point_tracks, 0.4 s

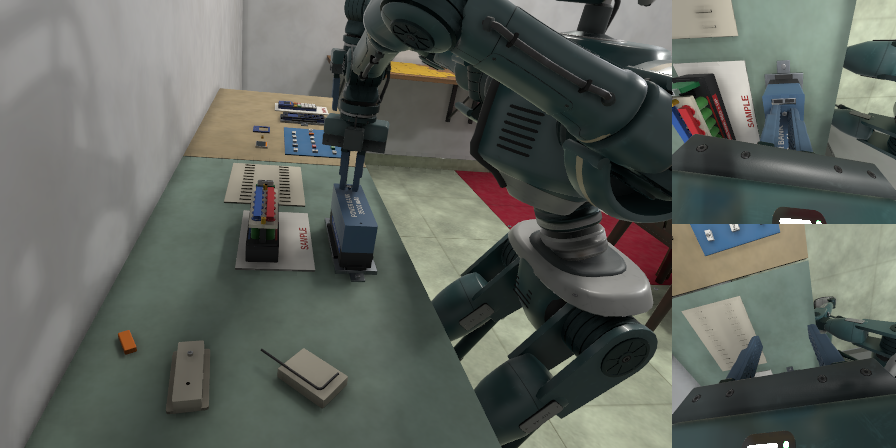R 35 -275 1051, -10 88 46, 99 4 14, 64. L 26 -76 843, -10 89 45, 98 16 -9, 13. Base. Camera 417, 11 -88 -46
0: (356.5, 50.7, 0.996)
1: (332.1, 103.7, 1.045)
2: (367.8, 106.5, 1.057)
10: (356.8, 118.7, 0.789)
11: (357.3, 183.7, 0.842)
12: (340.1, 181.0, 0.845)
base: (0.000, 0.000, 0.000)

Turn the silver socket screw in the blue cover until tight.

0: (356.5, 50.7, 0.995)
1: (332.1, 103.8, 1.045)
2: (367.8, 106.6, 1.057)
10: (356.9, 118.7, 0.788)
11: (353.9, 183.0, 0.843)
12: (343.3, 181.3, 0.844)
